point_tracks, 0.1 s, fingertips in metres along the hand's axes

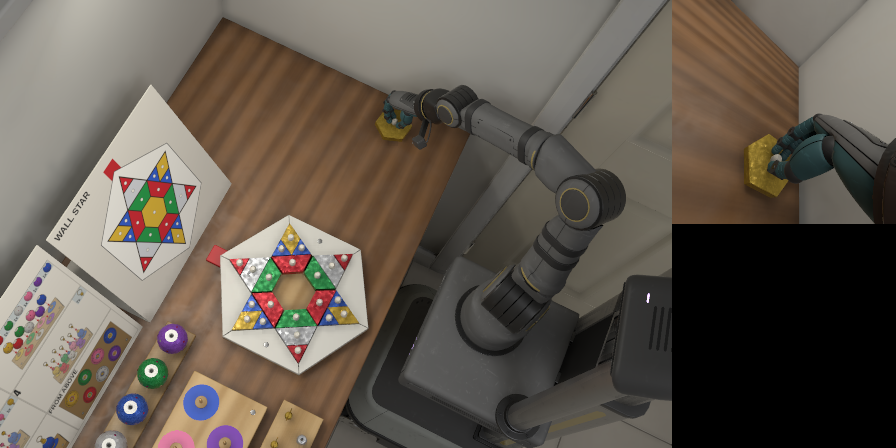R 124 -217 1638, -10 36 93, -69 -70 19, 9, tips 13 28 105, 20 49 106, 6 50 105. Base. Camera 1461, 11 -36 -93
0: (405.1, 90.1, 1.527)
1: (399.2, 124.2, 1.636)
2: (389.5, 114.9, 1.641)
3 thumb: (0.013, 0.028, 0.105)
4 index: (0.020, 0.049, 0.106)
5 middle: (0.006, 0.050, 0.105)
base: (0.000, 0.000, 0.000)

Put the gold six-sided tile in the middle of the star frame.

0: (405.0, 90.2, 1.527)
1: (397.6, 122.9, 1.636)
2: (390.9, 116.4, 1.640)
3 thumb: (0.013, 0.033, 0.105)
4 index: (0.020, 0.043, 0.106)
5 middle: (0.006, 0.045, 0.105)
